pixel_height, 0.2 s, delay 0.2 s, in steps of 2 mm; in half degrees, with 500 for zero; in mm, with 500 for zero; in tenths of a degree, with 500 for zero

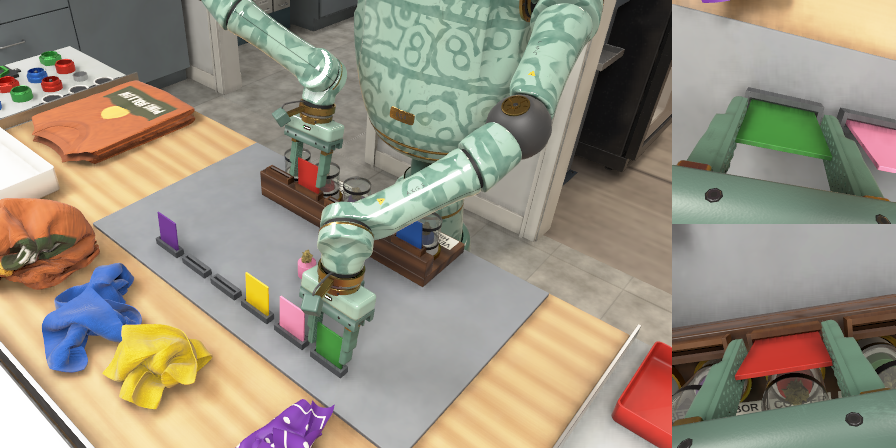R -45 679 1042, -13 98 -15, -79 -1 62, 57. L 3 742 651, -10 99 -12, -75 1 67, 56. Base. Camera 1646, 1 61 79, 100 -2 0

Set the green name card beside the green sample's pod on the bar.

R307175483500498500509 L329343453500500500495 B500500500
